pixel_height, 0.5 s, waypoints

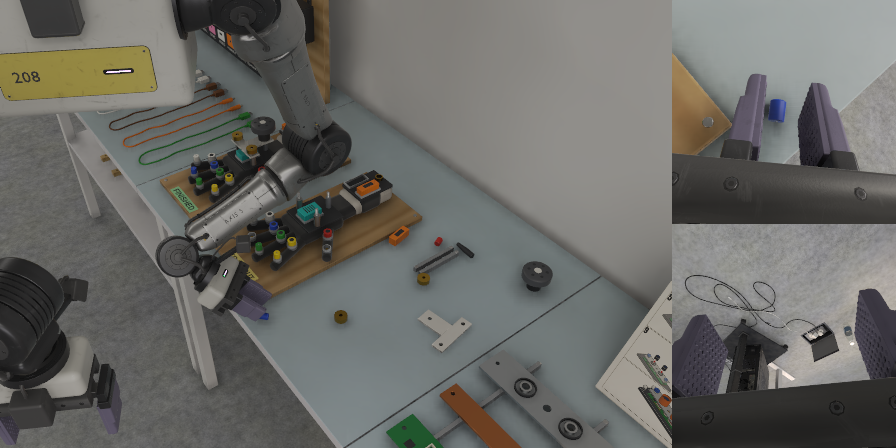R -295 622 386, 0 100 0, 99 0 12, 94. L -147 919 805, 81 57 -16, -20 0 -98, 26. Base. Camera 958, 0 67 74, 100 1 0

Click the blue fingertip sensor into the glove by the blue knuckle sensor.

R062417336 L259309023500499500474 B500500500
